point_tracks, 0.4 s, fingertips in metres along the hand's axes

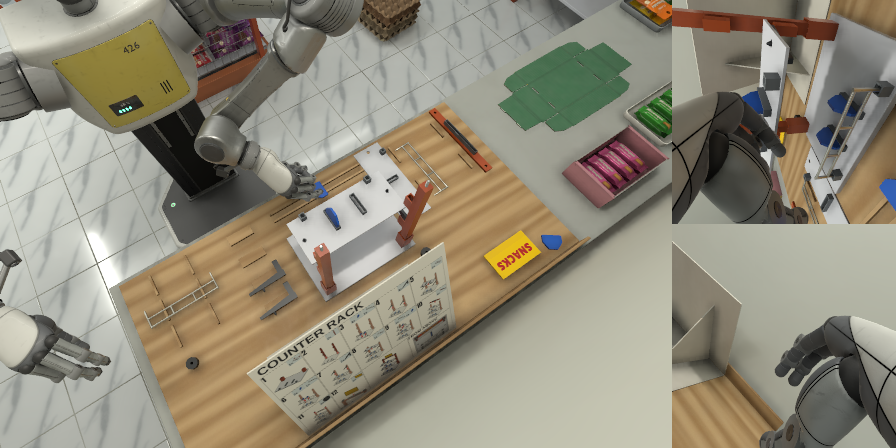R -422 224 613, 42 55 72, 75 24 -62, 57, tips 13 14 134, 26 87 136, 6 88 136, -11 44 72. L -63 -105 869, 65 -12 75, -55 -75 36, 37, tips 13 -15 134, 16 -88 135, 7 -47 80, -11 -43 71. Base. Camera 1701, -2 -38 -92
0: (13.9, 330.0, 0.527)
1: (81.5, 343.8, 0.637)
2: (95.9, 364.8, 0.590)
3 thumb: (0.013, 0.014, 0.134)
4 index: (0.026, 0.087, 0.136)
5 middle: (0.006, 0.088, 0.136)
6 ring: (-0.011, 0.044, 0.072)
10: (269.8, 181.1, 0.779)
11: (302.8, 171.5, 0.880)
12: (315.0, 188.1, 0.859)
13 thumb: (0.013, -0.015, 0.134)
14 index: (0.016, -0.088, 0.135)
15 middle: (0.007, -0.047, 0.080)
16 ring: (-0.011, -0.043, 0.071)
base: (0.000, 0.000, 0.000)

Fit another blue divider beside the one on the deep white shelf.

0: (13.8, 329.3, 0.527)
1: (81.4, 343.2, 0.637)
2: (95.8, 364.1, 0.590)
3 thumb: (0.012, 0.015, 0.134)
4 index: (0.026, 0.088, 0.136)
5 middle: (0.007, 0.088, 0.136)
6 ring: (-0.011, 0.043, 0.071)
10: (272.5, 181.9, 0.824)
11: (303.4, 173.2, 0.925)
12: (315.1, 188.8, 0.904)
13 thumb: (0.012, -0.015, 0.133)
16 ring: (-0.011, -0.044, 0.071)
